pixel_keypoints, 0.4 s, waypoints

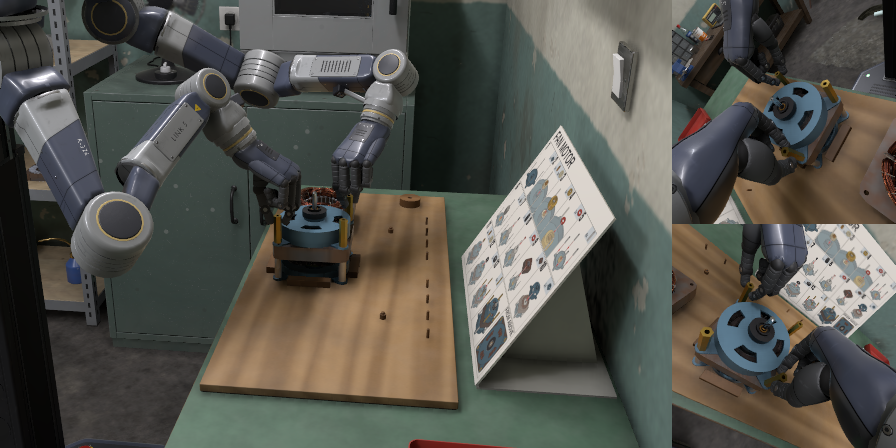R -97 -12 1339, -2 91 41, 99 6 -9, 2, tips 15 34 125, 16 59 126, 7 43 74, -10 40 66, -21 39 60. L 24 -46 1430, -1 92 39, 59 -31 74, 3, tips 15 -34 125, 15 -61 125, 7 -43 74, -10 -40 66, -21 -39 59. Base. Camera 643, 2 -92 -39

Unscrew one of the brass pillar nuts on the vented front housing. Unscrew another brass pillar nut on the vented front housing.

R441386501436488499447488501t501513495i502489496m500500497r500500497l501500497 L514364500514458499510463501t501486495i502513495m500500498r500499498l500500498 B500500500
